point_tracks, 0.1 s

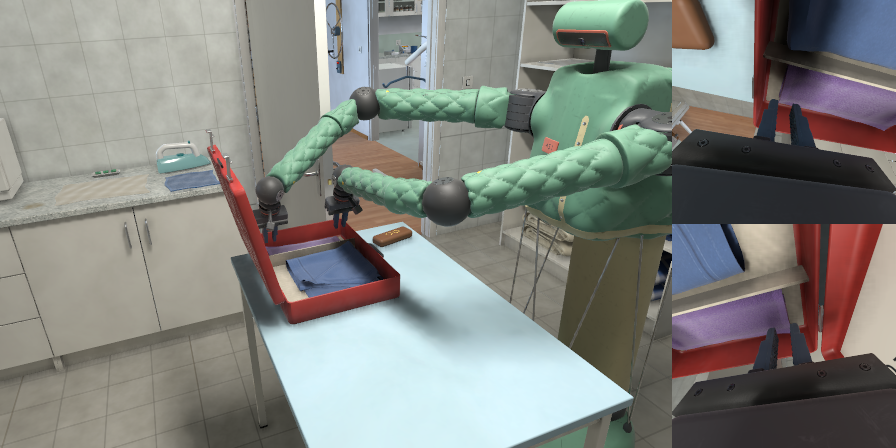R -225 48 1660, -9 73 67, -93 18 -31, 18. L 13 -1 1740, -8 73 68, -93 19 -32, 18. Base. Camera 808, -4 -91 -41
0: (268.9, 210.6, 1.579)
1: (274.5, 236.0, 1.666)
2: (263.5, 238.0, 1.654)
10: (341.8, 197.2, 1.658)
11: (333.8, 223.8, 1.734)
12: (343.6, 221.8, 1.746)
base: (0.000, 0.000, 0.000)

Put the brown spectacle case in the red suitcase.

0: (270.3, 207.1, 1.568)
1: (275.8, 232.8, 1.655)
2: (264.8, 234.9, 1.643)
10: (342.0, 194.3, 1.645)
11: (333.9, 221.2, 1.721)
12: (343.9, 219.2, 1.733)
